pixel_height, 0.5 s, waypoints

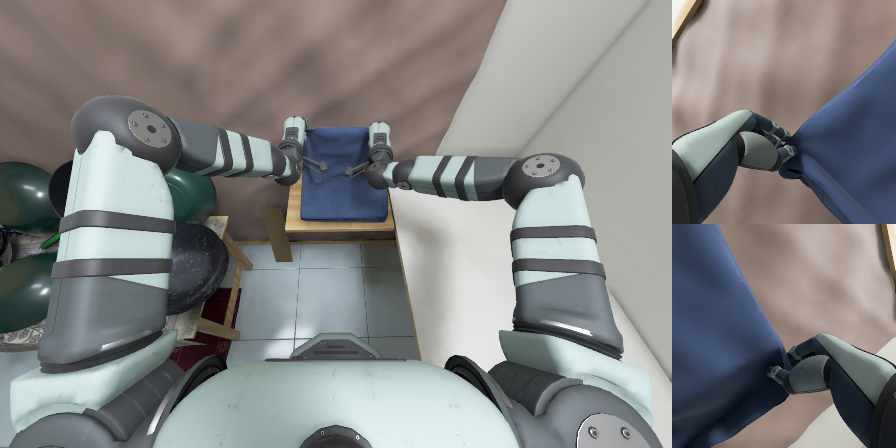R 120 432 592, 15 61 78, -3 -78 62, 0, tips 22 37 103, 17 52 107, 6 45 105, -11 40 102. L -95 411 584, 6 63 78, 2 78 -63, 0, tips 13 -38 102, 19 -51 106, 1 -47 105, -10 -42 103. Base. Head 0 57. Camera 627, 0 84 54, 100 0 0

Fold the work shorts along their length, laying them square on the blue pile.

R375141187500500500500t497535475i499470485m499488493r500501500 L303137209t506467477i498527486m503513493r500500499 B500500500 E501500
